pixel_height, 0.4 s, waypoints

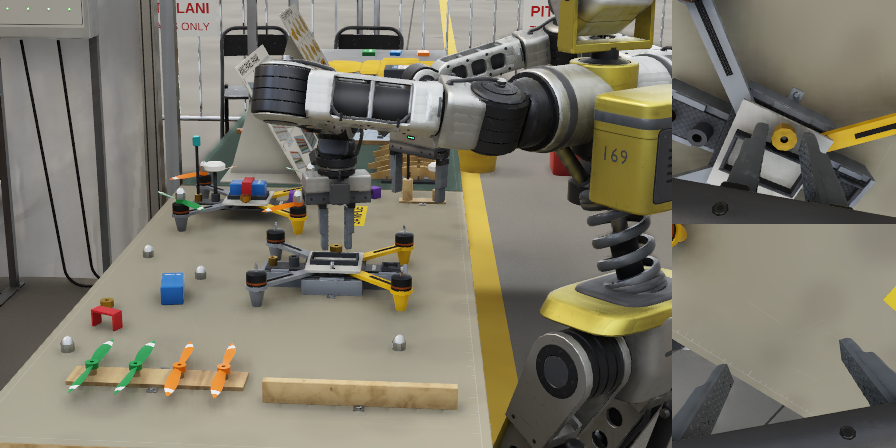R 156 525 2010, -1 100 1, -71 -1 70, 96. L 1 557 1789, 0 100 0, 99 0 16, 29. Base. Camera 619, 0 28 96, 100 0 0

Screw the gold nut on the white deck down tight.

R417190094500500500500 L335240062500388500500 B500500500
